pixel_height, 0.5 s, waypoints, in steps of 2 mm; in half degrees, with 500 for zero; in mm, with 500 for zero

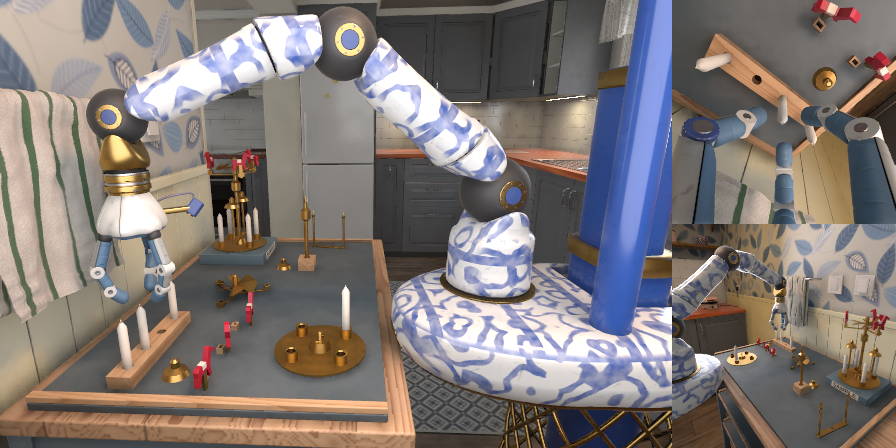R -294 242 563, 0 100 0, 9 0 -100, 39, tips 0 -28 146, 24 14 147, -23 14 146. Camera 1191, 0 25 97, 100 1 0

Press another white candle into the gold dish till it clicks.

R138294470500500501499t500501500i499499500m501500500
